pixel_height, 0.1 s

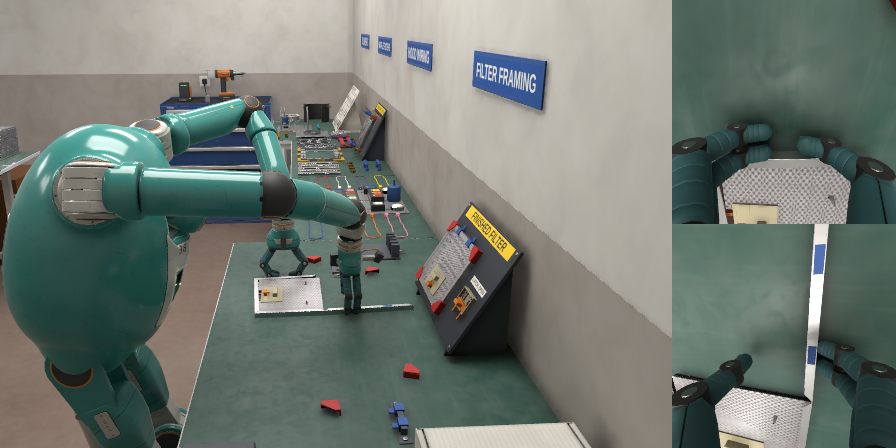R 28 651 1438, -2 99 17, 18 17 -97, 70, tips 0 -44 146, 12 43 147, -12 43 147. L -146 674 1629, -1 100 0, 100 1 7, 24, tips 0 21 130, 12 -20 130, -12 -19 131. Base. Camera 676, 0 30 95, 100 0 0

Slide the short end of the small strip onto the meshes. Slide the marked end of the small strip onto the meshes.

R344295026500468500499t500499500i500499500m500500500 L276276003500496500501t500500500i500500500m500499500 B500500500
